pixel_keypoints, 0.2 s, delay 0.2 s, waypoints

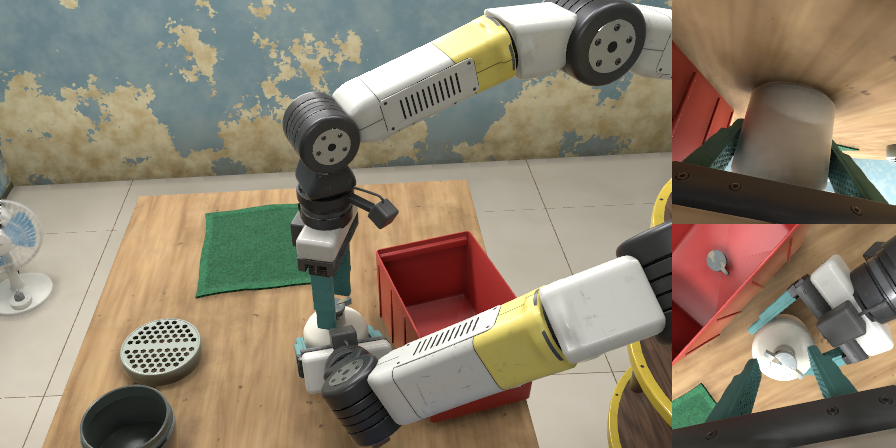R -2 107 1001, 6 81 59, -29 58 -77, 58. L 0 168 1060, -12 -8 99, -98 15 -11, 89. Camera 797, -6 -81 -58

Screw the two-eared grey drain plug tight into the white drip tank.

R491509501482593498513639502 L510706500463682501534664500
